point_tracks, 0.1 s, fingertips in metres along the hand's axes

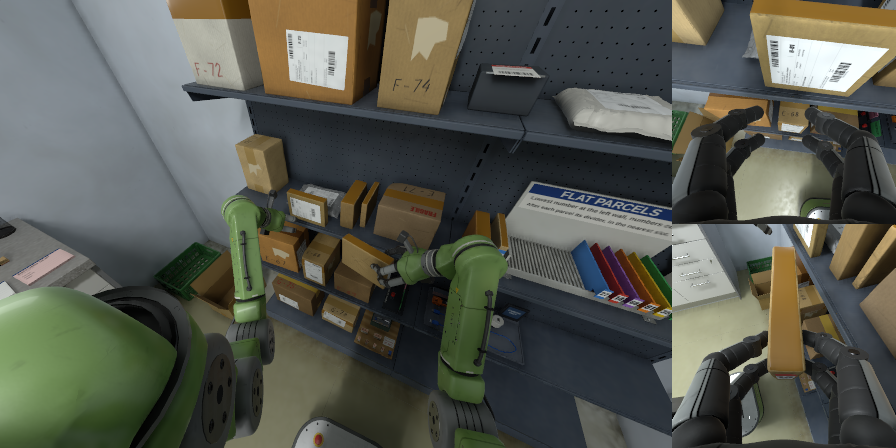R 130 120 628, -54 21 82, 64 -52 56, 27, tips 18 -20 147, 18 23 147, -18 22 146, -18 -21 146. L -182 -5 803, 22 9 97, 95 21 -23, 45, tips 18 30 147, 18 -31 147, -18 -31 147, -18 31 147. Base. Head 21 43. Camera 1643, 0 -73 -69
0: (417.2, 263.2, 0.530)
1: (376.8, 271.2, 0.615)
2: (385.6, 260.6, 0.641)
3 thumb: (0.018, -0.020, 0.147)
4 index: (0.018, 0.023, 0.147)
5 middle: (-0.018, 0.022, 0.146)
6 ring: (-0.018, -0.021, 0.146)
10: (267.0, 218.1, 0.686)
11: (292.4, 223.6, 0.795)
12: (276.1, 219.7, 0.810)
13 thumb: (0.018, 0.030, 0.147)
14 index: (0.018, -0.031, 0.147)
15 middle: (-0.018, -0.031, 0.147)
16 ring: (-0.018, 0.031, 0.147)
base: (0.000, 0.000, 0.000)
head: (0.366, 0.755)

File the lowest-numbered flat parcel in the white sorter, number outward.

0: (417.0, 263.1, 0.530)
1: (378.0, 269.3, 0.619)
2: (384.1, 262.1, 0.637)
3 thumb: (0.018, -0.011, 0.144)
4 index: (0.018, 0.011, 0.143)
5 middle: (-0.018, 0.010, 0.143)
6 ring: (-0.018, -0.011, 0.143)
10: (266.8, 218.1, 0.687)
11: (292.3, 223.6, 0.796)
12: (276.0, 219.8, 0.811)
base: (-0.020, -0.045, -0.024)
head: (0.363, 0.754)
